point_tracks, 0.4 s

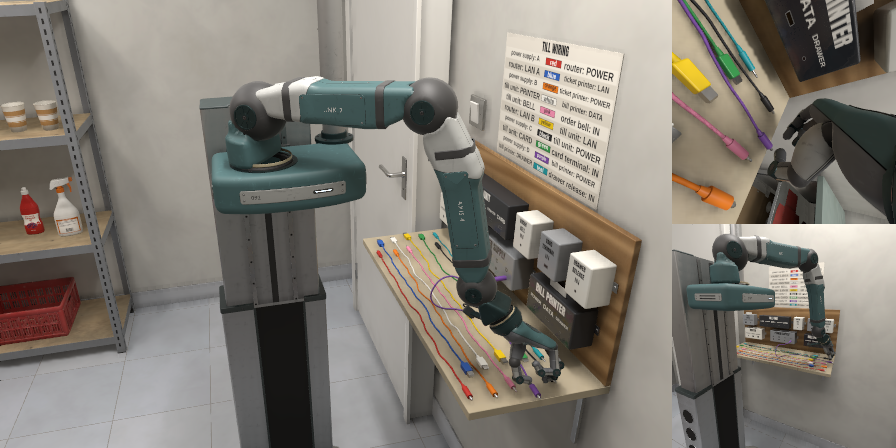R 397 318 1090, 7 100 1, 99 -7 8, 10, tips 17 29 106, 17 65 108, 6 44 74. Base. Camera 1664, -3 -91 -41
0: (532.4, 324.0, 1.089)
1: (529.5, 385.5, 1.089)
2: (544.0, 384.0, 1.091)
3: (0.017, 0.029, 0.106)
4: (0.017, 0.065, 0.108)
5: (0.006, 0.044, 0.074)
base: (0.000, 0.000, 0.000)

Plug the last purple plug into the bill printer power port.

0: (530.1, 331.7, 1.110)
1: (526.9, 391.7, 1.112)
2: (541.2, 390.2, 1.114)
